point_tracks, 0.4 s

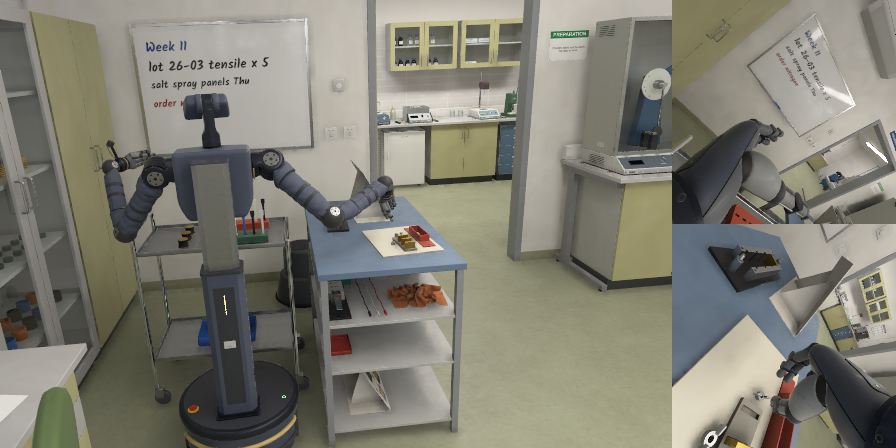R 250 -31 2333, 37 86 35, -18 -30 94, 27, tips 15 26 124, 23 68 125, 6 68 126, -10 41 66, -22 39 60. L -879 -335 2386, 86 -27 44, 50 21 -84, 96, tips 15 12 123, 21 -106 124, 4 -106 125, -13 -107 122, -28 -104 102. Base. Camera 1661, -4 -95 -31
0: (380.0, 193.6, 2.292)
1: (390.3, 217.8, 2.311)
2: (387.4, 214.9, 2.355)
3: (0.015, 0.026, 0.124)
4: (0.023, 0.068, 0.125)
5: (0.006, 0.068, 0.126)
6: (-0.010, 0.041, 0.066)
7: (-0.022, 0.039, 0.060)
10: (123.2, 157.7, 2.333)
11: (151.9, 153.5, 2.337)
12: (147.4, 151.3, 2.435)
13: (0.015, 0.012, 0.123)
14: (0.021, -0.106, 0.124)
15: (0.004, -0.106, 0.125)
16: (-0.013, -0.107, 0.122)
17: (-0.028, -0.104, 0.102)
base: (0.000, 0.000, 0.000)

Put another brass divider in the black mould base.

0: (392.0, 203.6, 2.239)
1: (402.6, 228.2, 2.258)
2: (399.3, 225.1, 2.302)
6: (-0.010, 0.041, 0.065)
7: (-0.021, 0.039, 0.060)
10: (123.2, 157.7, 2.333)
11: (151.9, 153.5, 2.337)
12: (147.3, 151.4, 2.435)
